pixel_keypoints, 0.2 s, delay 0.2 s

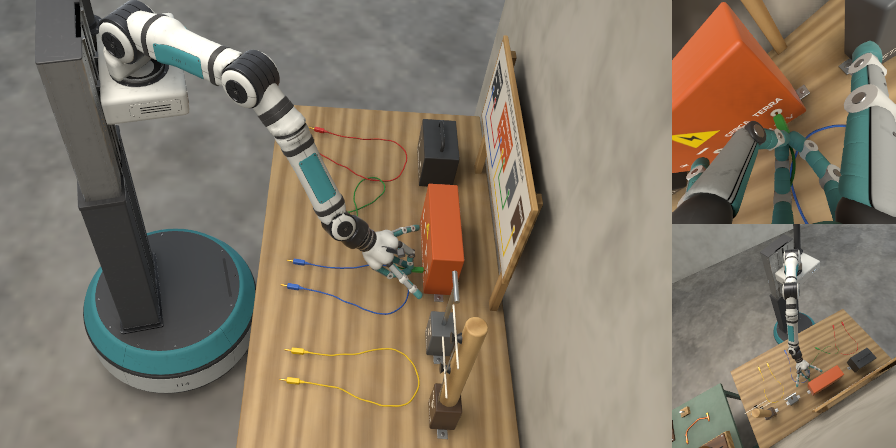R 190 110 1863, 73 44 52, -68 43 59, 0, tips 0 -2 141, 105 -34 136, 9 6 144, -8 7 144, -104 -34 136. Base. Camera 1600, 5 -61 -79

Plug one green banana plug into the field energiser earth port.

R546530496581558496575562496t500504497i492502505m491493494r509493494l511503507 B500500500
